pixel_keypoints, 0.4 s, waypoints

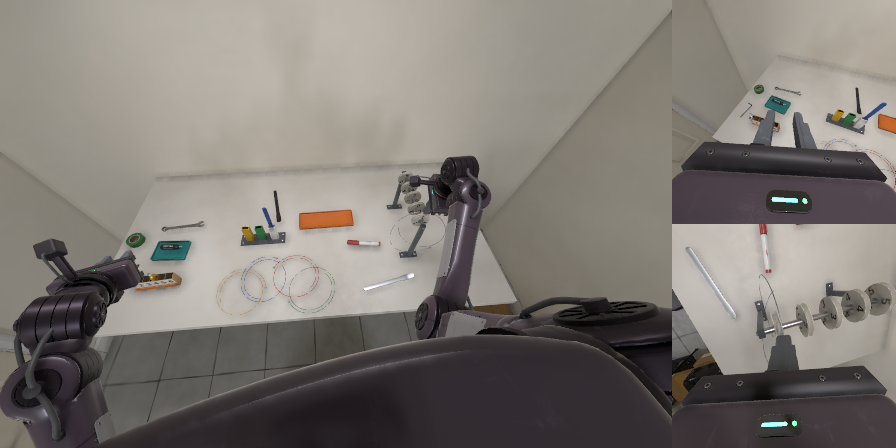R 293 -44 768, -2 40 91, 5 -91 40, 0. L -465 76 513, -43 -27 86, 89 -29 36, 26. Base. Camera 846, 0 -59 -81

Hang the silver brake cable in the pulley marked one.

R606449501590485498589473503 L259594499296546499270557499 B499500500
